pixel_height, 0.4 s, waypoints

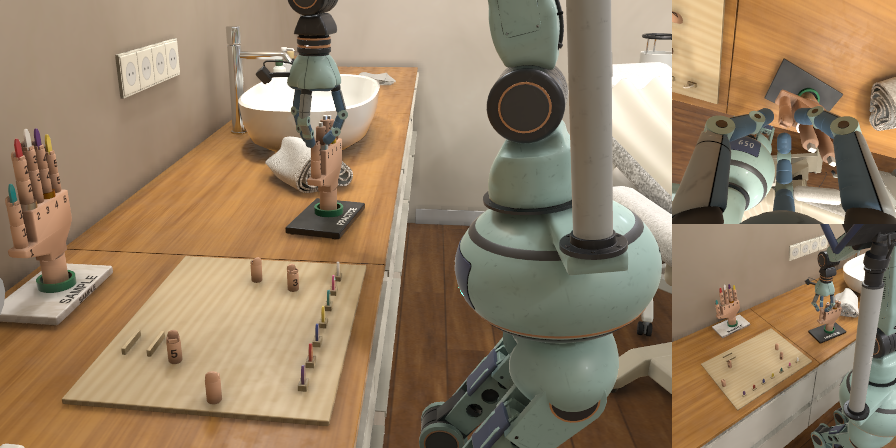R -41 293 1202, -1 100 1, 33 -1 94, 29, tips 0 -22 146, 19 11 146, -19 11 147. Base. Camera 482, 0 36 93, 100 1 0

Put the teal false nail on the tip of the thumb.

R315130208500462500491t500504500i496498500m505497500 B500500500
